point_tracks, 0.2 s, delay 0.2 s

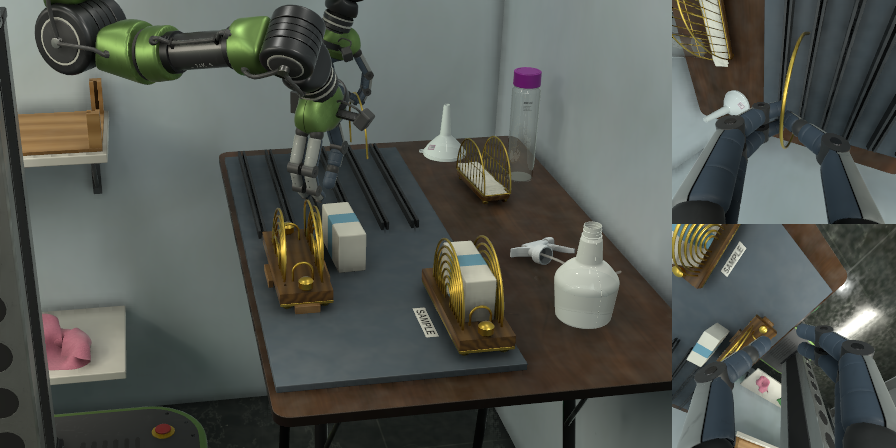R -22 -56 1586, -1 91 42, -50 36 -79, 28, tips 0 -23 145, 12 22 146, -12 22 146. L 40 -253 2219, 33 83 45, -93 37 0, 0, tips 0 4 145, 12 -6 146, -12 -6 146. Base. Camera 888, 1 -90 -43
0: (319.9, 103.3, 1.535)
1: (328.4, 178.2, 1.605)
2: (311.0, 189.4, 1.567)
3: (0.000, -0.023, 0.145)
4: (0.012, 0.022, 0.146)
5: (-0.012, 0.022, 0.146)
10: (335.3, 40.9, 2.165)
11: (350.5, 97.4, 2.219)
12: (359.8, 93.6, 2.219)
13: (0.000, 0.004, 0.145)
14: (0.012, -0.006, 0.146)
15: (-0.012, -0.006, 0.146)
base: (0.000, 0.000, 0.000)

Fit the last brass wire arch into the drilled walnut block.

0: (319.9, 103.4, 1.535)
1: (328.5, 178.3, 1.605)
2: (311.1, 189.6, 1.567)
3: (0.000, -0.024, 0.145)
5: (-0.012, 0.023, 0.146)
10: (318.9, 31.3, 2.058)
11: (337.5, 90.2, 2.112)
12: (347.2, 85.9, 2.112)
13: (0.000, 0.003, 0.144)
14: (0.012, -0.004, 0.146)
15: (-0.012, -0.004, 0.146)
